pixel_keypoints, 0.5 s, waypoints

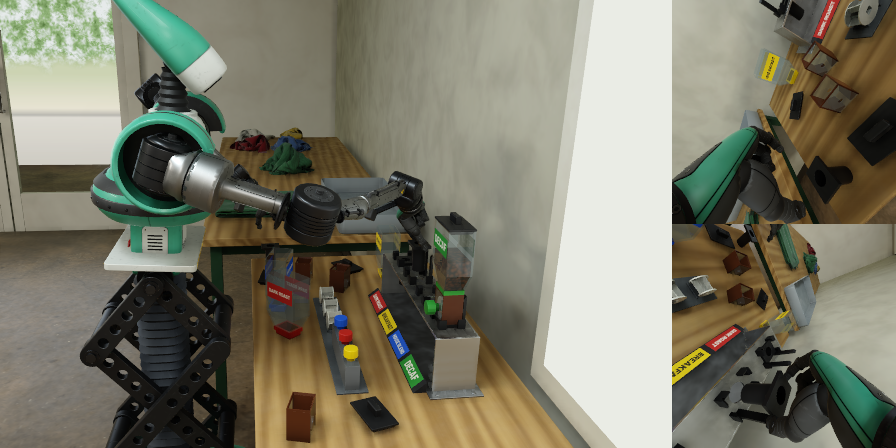R 214 47 1577, 46 82 35, -20 -29 93, 35, tips 15 13 125, 15 82 125, 6 45 62, -10 43 56, -22 42 51. L -200 7 1978, -2 69 72, -100 -3 -1, 51, tips 15 -2 124, 15 -91 125, 6 -44 74, -10 -40 66, -21 -39 60. Base. Camera 1484, 2 -95 -30

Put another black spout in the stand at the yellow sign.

R562468500584530504579523495t501511499i501489499m500500500r500500500l500500500 L434476509423515507445515510t500500500i500500500m500500499l500500500 B500500500
